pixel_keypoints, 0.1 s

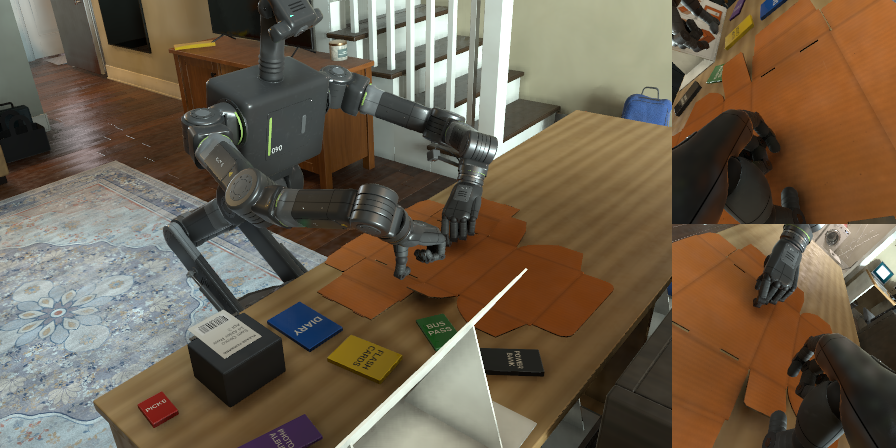R 157 86 1179, 15 83 54, 73 -46 51, 25, tips 16 19 106, 16 75 108, 6 43 74, -10 40 66, -22 39 60. L 272 41 1415, 7 88 48, 49 -44 75, 26, tips 16 -19 106, 16 -75 107, 6 -44 74, -10 -40 66, -22 -39 60. Base. Camera 728, -6 -88 -48

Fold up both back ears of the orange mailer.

R572511509574592515587574511t500500500i500500500m500500499r500500500l500500500 L617457501619518503611535500t500499500i500499502m499500500r500499499l500500500 B500500500
